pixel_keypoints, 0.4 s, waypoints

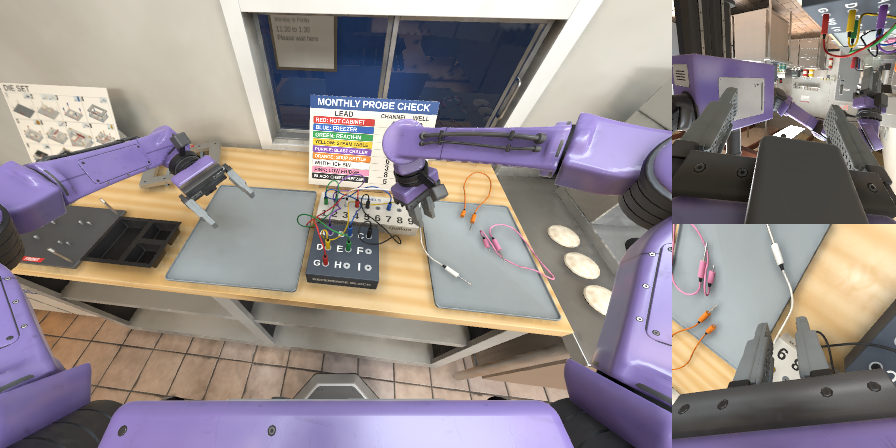R 217 -18 568, 42 66 62, -79 61 -11, 27. L -236 -39 514, 74 66 -7, 64 -68 37, 94. Base. Head 0 52. Camera 595, 0 -62 -78

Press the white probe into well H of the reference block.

R583454611609503531600520505 L358421500 B500500500 E500499
